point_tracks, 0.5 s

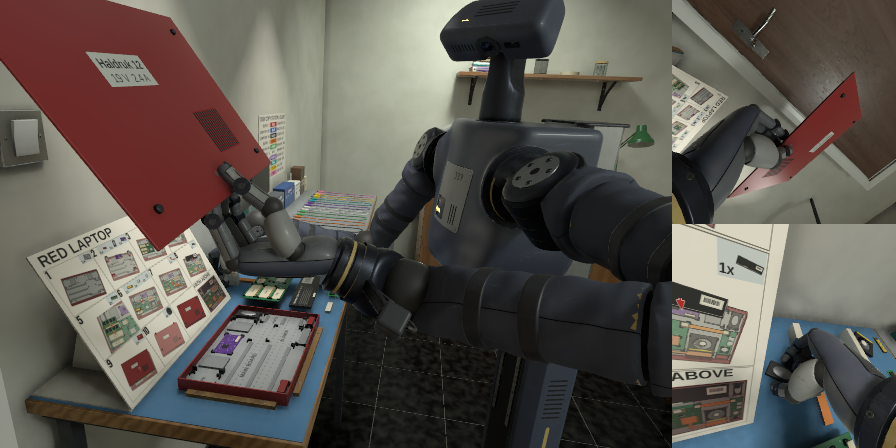R -331 165 1145, -19 98 9, -79 -21 58, 21, tips 15 21 125, 15 72 126, 6 43 74, -10 40 66, -22 39 60. L -110 -43 398, -47 -87 -17, 88 -46 -8, 0, tips 14 -41 124, 21 -53 125, 2 -50 125, -12 -48 118, -28 -53 108. Base. Camera 522, 4 -96 -29
0: (222.7, 240.5, 1.134)
1: (220.2, 284.9, 1.133)
2: (210.9, 280.5, 1.157)
3: (0.015, 0.021, 0.125)
4: (0.015, 0.072, 0.126)
5: (0.006, 0.043, 0.074)
6: (-0.010, 0.040, 0.066)
7: (-0.022, 0.039, 0.060)
10: (282.2, 283.0, 0.419)
11: (230.1, 173.1, 0.397)
12: (212.2, 182.9, 0.399)
13: (0.014, -0.041, 0.124)
14: (0.021, -0.053, 0.125)
15: (0.002, -0.050, 0.125)
16: (-0.012, -0.048, 0.118)
17: (-0.028, -0.053, 0.108)
base: (0.000, 0.000, 0.000)

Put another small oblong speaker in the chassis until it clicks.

0: (222.9, 242.1, 1.135)
1: (219.6, 286.1, 1.136)
2: (211.8, 282.3, 1.157)
3: (0.015, 0.029, 0.125)
4: (0.015, 0.066, 0.126)
5: (0.006, 0.043, 0.073)
7: (-0.021, 0.039, 0.060)
10: (282.1, 282.7, 0.419)
11: (230.2, 172.7, 0.397)
12: (212.2, 182.4, 0.399)
13: (0.014, -0.081, 0.099)
14: (0.019, -0.032, 0.114)
15: (0.005, -0.038, 0.117)
16: (-0.011, -0.045, 0.117)
